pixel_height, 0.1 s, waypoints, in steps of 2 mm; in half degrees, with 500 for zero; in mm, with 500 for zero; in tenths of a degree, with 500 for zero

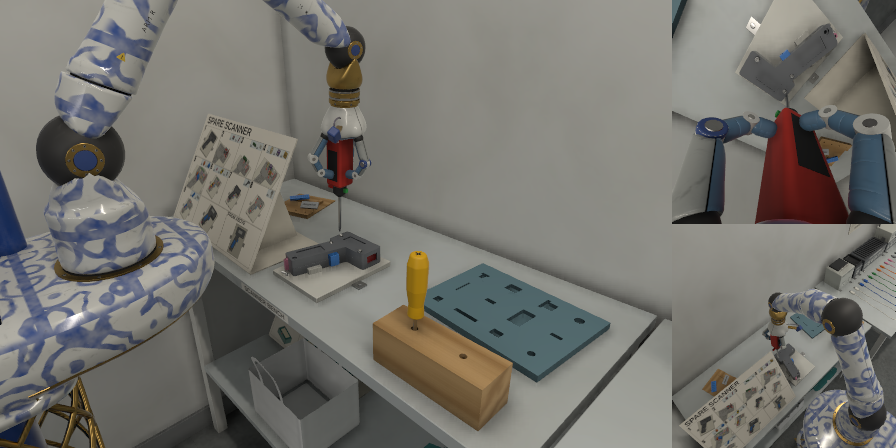R -1 314 923, -6 100 6, -74 -8 67, 34, tips 0 -17 131, 26 12 132, -28 11 132. Base. Camera 1303, -2 42 91, 100 5 0

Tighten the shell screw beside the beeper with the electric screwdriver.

R341178492498500498486t500508495i469491475m533490475 B500501500
